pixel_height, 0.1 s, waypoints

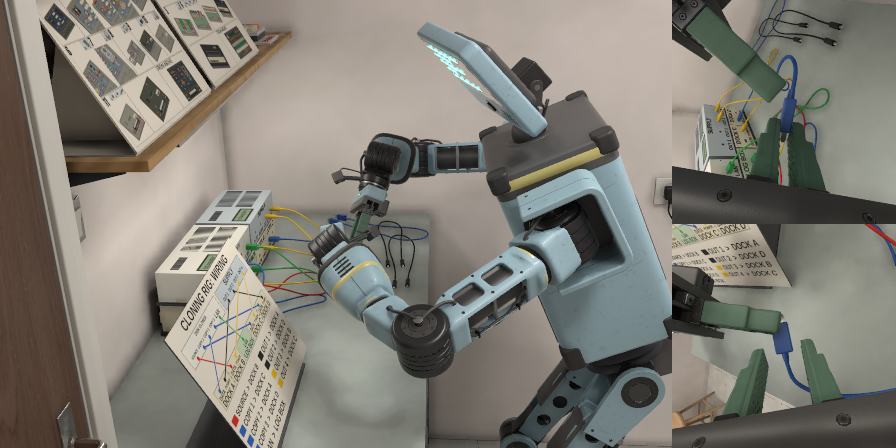R 10 701 1633, -34 75 -56, -26 50 83, 32. L -22 716 1603, 9 47 88, 15 87 -48, 9. Base. Camera 900, -2 37 93, 100 5 0

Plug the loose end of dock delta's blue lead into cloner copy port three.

R352249184501500500500 L341253184499499499498 B500500500
